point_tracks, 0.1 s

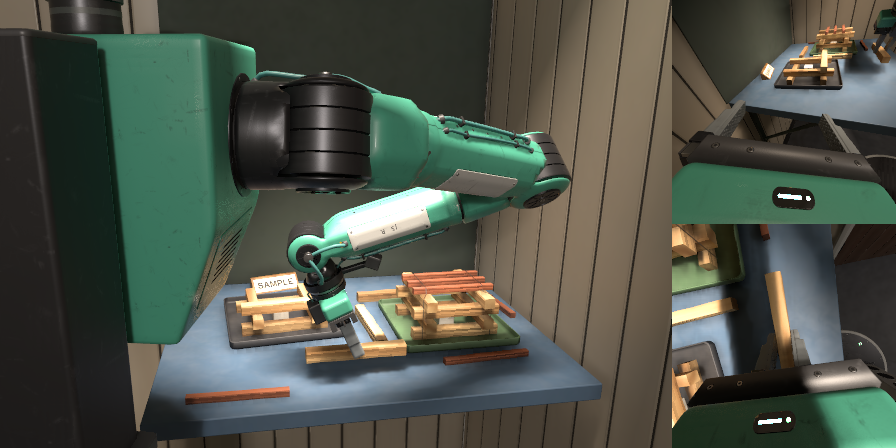R 34 217 973, 38 86 33, 17 28 -94, 21. L -474 127 1095, 83 11 55, 43 51 -75, 110. Base. Camera 510, 0 -97 -25
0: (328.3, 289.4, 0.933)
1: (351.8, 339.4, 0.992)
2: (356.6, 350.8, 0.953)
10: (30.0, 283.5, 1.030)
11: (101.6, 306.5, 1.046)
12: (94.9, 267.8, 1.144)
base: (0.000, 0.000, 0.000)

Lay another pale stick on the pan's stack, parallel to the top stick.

0: (323.8, 282.3, 0.942)
1: (348.5, 334.7, 0.992)
2: (350.8, 340.1, 0.974)
10: (30.0, 283.6, 1.030)
11: (101.5, 306.6, 1.047)
12: (94.9, 267.8, 1.144)
